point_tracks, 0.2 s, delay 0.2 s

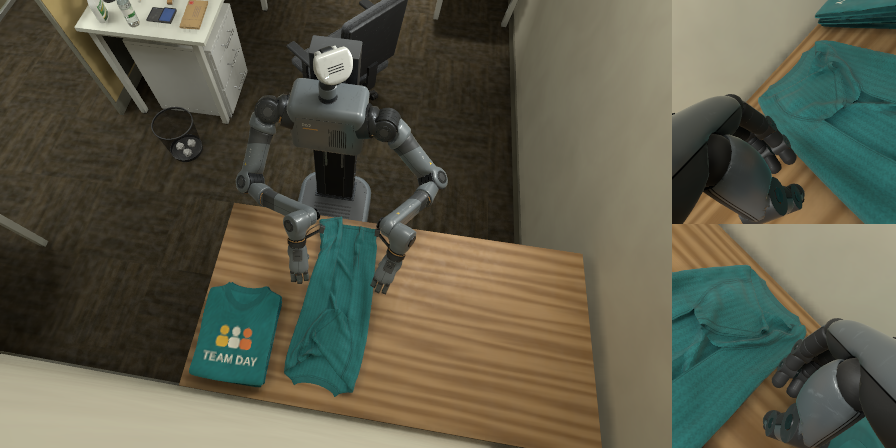R -119 178 1468, -1 47 88, 1 88 -47, 23, tips 17 28 123, 25 67 124, 6 68 124, -14 68 121. L 158 208 1456, -3 47 88, 44 -79 43, 21, tips 18 -30 123, 25 -66 124, 6 -68 124, -15 -69 121. Base. Camera 1557, 0 -41 -91
0: (300.6, 258.4, 1.362)
1: (303.0, 265.5, 1.479)
2: (302.7, 276.5, 1.458)
3: (0.017, 0.028, 0.123)
4: (0.025, 0.067, 0.124)
5: (0.006, 0.068, 0.124)
6: (-0.014, 0.068, 0.121)
10: (382.6, 267.6, 1.350)
11: (380.2, 274.9, 1.465)
12: (375.9, 284.2, 1.447)
13: (0.018, -0.030, 0.123)
14: (0.025, -0.066, 0.124)
15: (0.006, -0.068, 0.124)
16: (-0.015, -0.069, 0.121)
base: (0.000, 0.000, 0.000)

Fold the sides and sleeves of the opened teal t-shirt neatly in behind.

0: (305.4, 280.8, 1.368)
1: (308.2, 285.7, 1.485)
2: (306.3, 297.4, 1.464)
3: (0.016, 0.026, 0.123)
4: (0.025, 0.068, 0.124)
6: (-0.015, 0.068, 0.121)
10: (372.2, 284.3, 1.365)
11: (370.7, 289.2, 1.482)
12: (366.5, 300.4, 1.462)
13: (0.016, -0.025, 0.124)
14: (0.025, -0.068, 0.125)
